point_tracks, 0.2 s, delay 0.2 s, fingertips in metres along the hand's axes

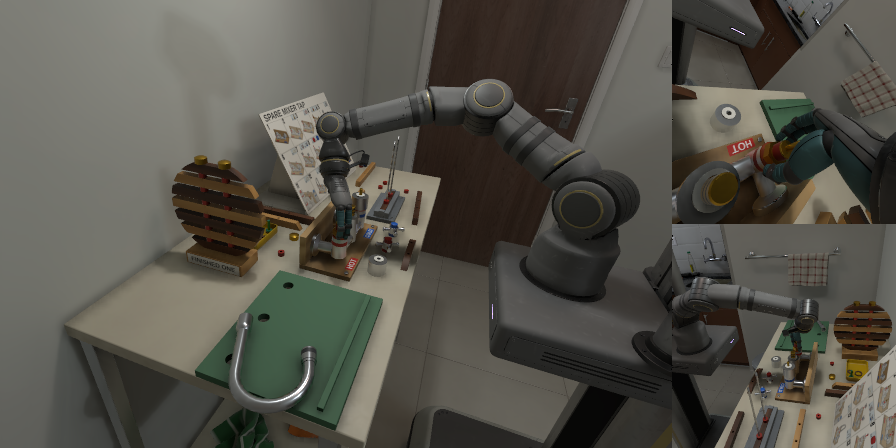R 10 11 796, -7 87 49, 15 50 -86, 35, tips 13 15 105, 20 63 106, 5 63 105. Base. Camera 493, 6 -87 -49
0: (343.7, 177.0, 0.737)
1: (337.4, 221.9, 0.819)
2: (341.4, 234.6, 0.772)
3 thumb: (0.013, 0.015, 0.105)
4 index: (0.020, 0.063, 0.106)
5 middle: (0.005, 0.063, 0.105)
base: (0.000, 0.000, 0.000)

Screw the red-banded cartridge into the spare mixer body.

0: (343.6, 177.2, 0.736)
1: (337.7, 223.3, 0.814)
2: (341.0, 233.4, 0.777)
3 thumb: (0.013, 0.021, 0.105)
4 index: (0.020, 0.057, 0.106)
5 middle: (0.005, 0.057, 0.105)
